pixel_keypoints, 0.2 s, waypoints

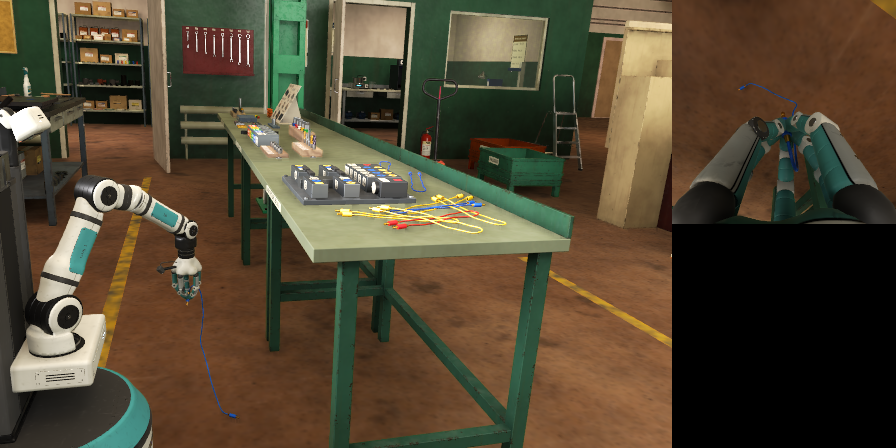R -544 260 2089, -4 96 26, 26 -25 93, 10, tips 0 -7 147, 11 -1 145, 6 15 150, -7 15 150, -11 -2 147. Base. Camera 1259, 4 -96 -26

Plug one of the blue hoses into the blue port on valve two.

R340531501340579503342577498t500518487i496499499m492486492r510486492l504497499 B500500500
